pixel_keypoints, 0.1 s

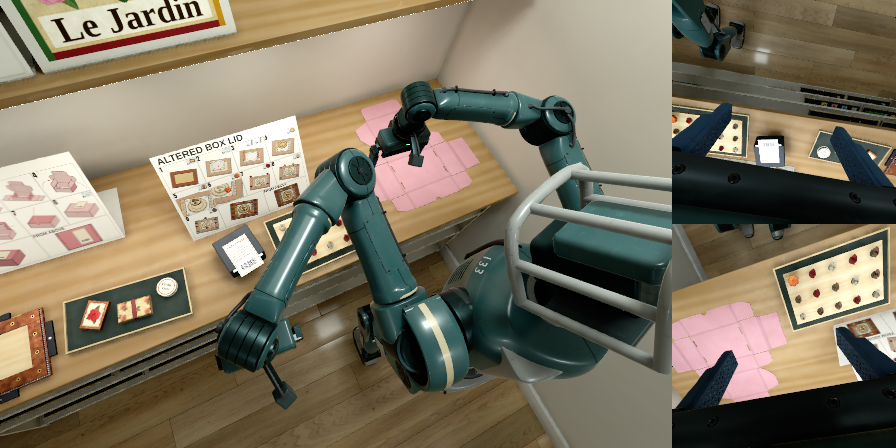R 142 -156 844, -9 39 92, -93 30 -22, 110. L -132 231 621, -9 39 92, -93 30 -22, 110. Base. Camera 1063, 9 -40 -91

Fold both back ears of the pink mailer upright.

R569359504577396503533415503 L421674501395701500463662501 B533476458
